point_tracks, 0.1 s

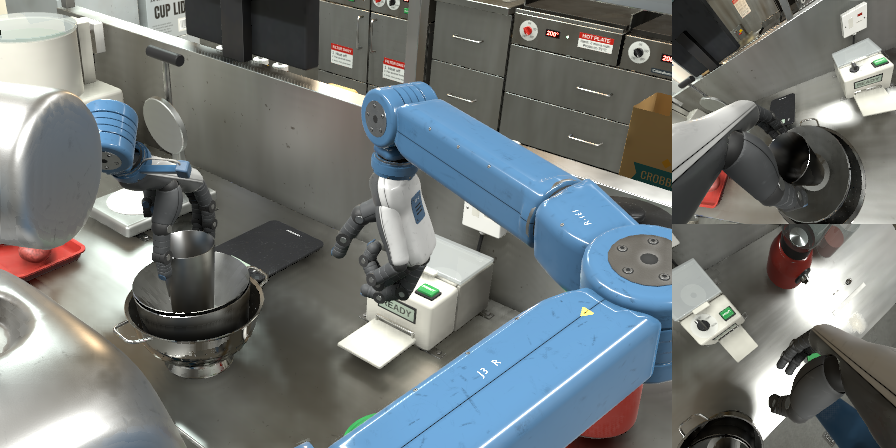R 35 65 1215, -59 52 62, 67 74 2, 50, tips 21 31 177, 34 102 178, 9 102 178, -14 57 93, -31 55 84. L -255 40 1326, 4 89 46, -31 45 -84, 112, tips 21 0 177, 34 -133 178, 9 -133 178, -14 -55 92, -30 -56 84. Camera 906, 2 -88 -48
0: (407.9, 224.7, 1.141)
1: (342.2, 248.5, 1.214)
2: (372.8, 282.0, 1.215)
3: (0.021, 0.031, 0.177)
4: (0.034, 0.102, 0.178)
5: (0.009, 0.102, 0.178)
6: (-0.014, 0.057, 0.093)
7: (-0.031, 0.055, 0.084)
10: (174.1, 182.0, 1.271)
11: (164.2, 266.3, 1.271)
12: (201.6, 229.3, 1.381)
13: (0.021, 0.000, 0.177)
14: (0.034, -0.133, 0.178)
15: (0.009, -0.133, 0.178)
16: (-0.014, -0.055, 0.092)
17: (-0.030, -0.056, 0.084)

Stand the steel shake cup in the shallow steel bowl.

0: (408.0, 224.7, 1.141)
1: (342.2, 248.4, 1.214)
2: (373.0, 282.1, 1.215)
3: (0.021, 0.031, 0.176)
7: (-0.030, 0.055, 0.084)
10: (171.6, 163.2, 1.259)
11: (161.0, 248.9, 1.257)
12: (199.9, 212.1, 1.371)
13: (0.021, 0.002, 0.177)
14: (0.034, -0.134, 0.178)
15: (0.009, -0.135, 0.178)
16: (-0.014, -0.056, 0.092)
